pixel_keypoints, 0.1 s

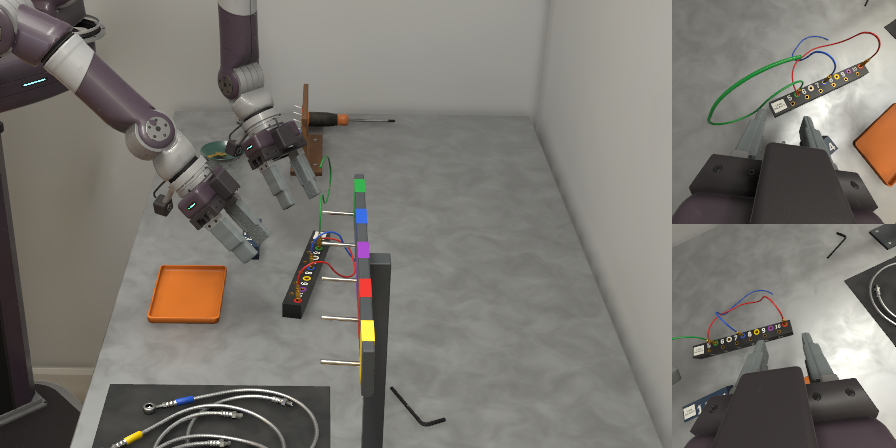R -127 29 1708, 67 72 17, -27 46 -85, 50. L -62 -49 1909, 45 89 -5, -71 33 -62, 49. Camera 952, 2 -88 -47

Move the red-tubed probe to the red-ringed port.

R362440500423510500407542500 L424332498437438500469419502
